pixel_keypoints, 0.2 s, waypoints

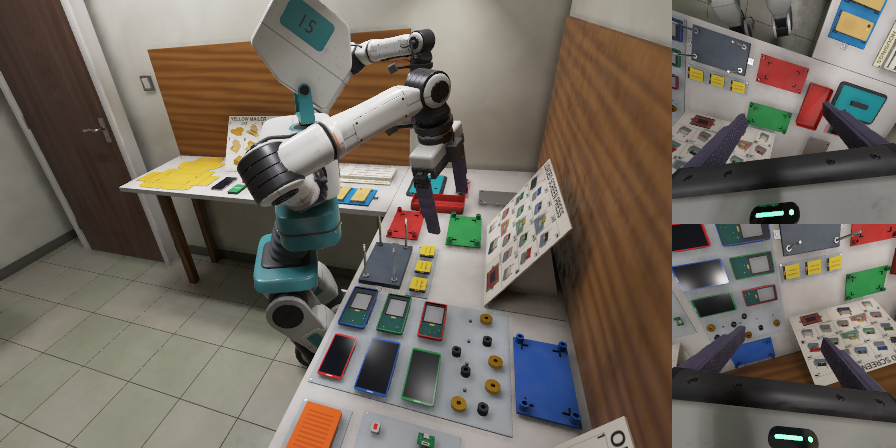R 236 -37 777, 32 75 59, 58 -64 50, 128. L 270 -304 1193, 9 86 50, -9 -49 87, 128. Base. Camera 1516, -9 -86 -50

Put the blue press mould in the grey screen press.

R610427449597533472640465442 L583301500576350500589369500 B500500500
